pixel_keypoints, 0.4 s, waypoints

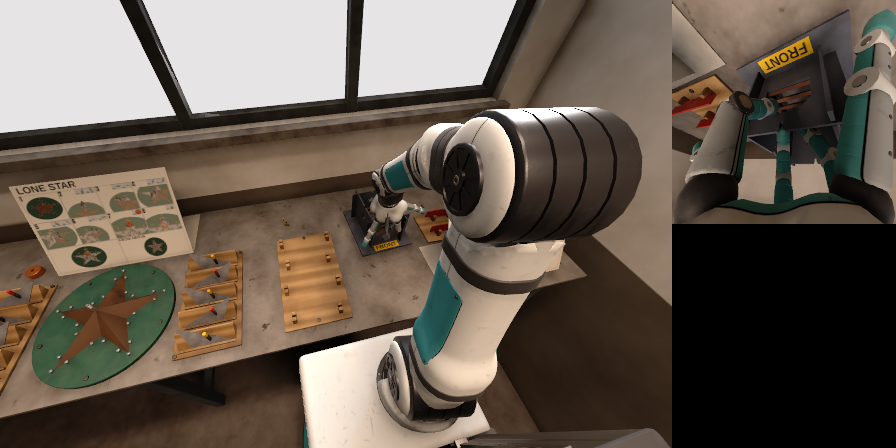R 171 -13 831, 17 37 91, -46 -79 41, 24, tips 0 -23 146, 107 -35 134, 11 15 147, -11 14 147, -108 -35 134. Base. Camera 750, 0 -65 -76

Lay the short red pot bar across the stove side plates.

R555452446558490450549470457t500503500i505499495m500502500r499503500l494498495 B500500500
